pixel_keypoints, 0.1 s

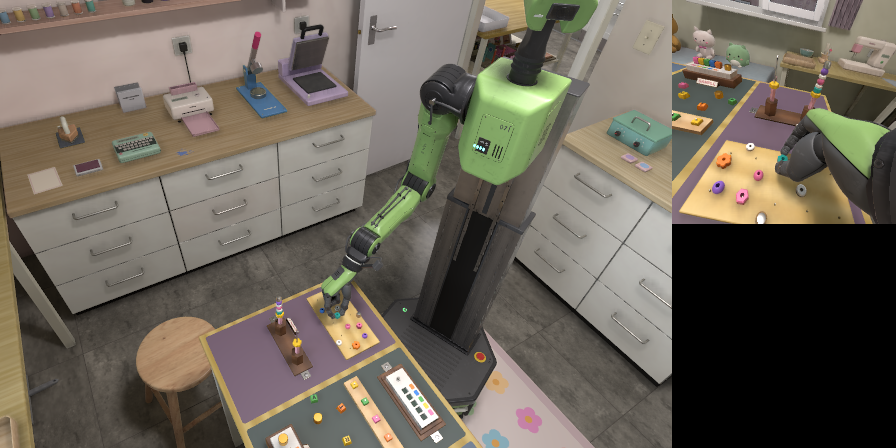R 9 256 1304, 10 91 40, -93 23 -29, 1, tips 15 40 124, 15 67 125, 7 44 66, -10 42 58. Base. Camera 1925, 5 -71 -70

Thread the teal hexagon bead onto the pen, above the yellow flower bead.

R495567472502622472498623474t501504499i500496499m500500501r500500501 B500500500
